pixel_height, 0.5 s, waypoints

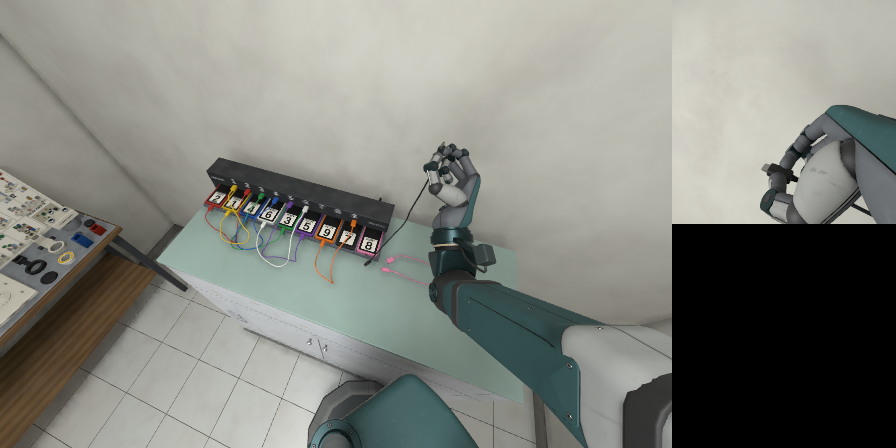R 167 271 342, -56 -53 64, 75 0 66, 1, tips 20 35 107, 18 57 107, 6 45 63. Base. Head 60 55. Camera 784, 0 82 57, 100 0 0

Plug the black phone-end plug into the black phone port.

R434148513500500500499t500519487i504483488m500500500 B500500500
